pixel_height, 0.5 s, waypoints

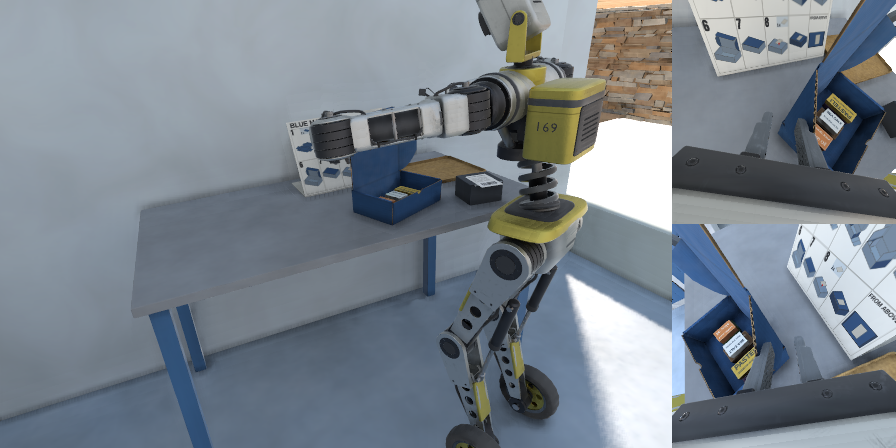R 249 372 1519, -75 65 -13, -14 4 99, 27. L -13 372 1272, 18 65 74, 98 -4 -21, 30. Base. Camera 575, -3 42 91, 100 8 0

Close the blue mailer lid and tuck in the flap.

R401138202502436506533 L351155202506563502530 B500500500
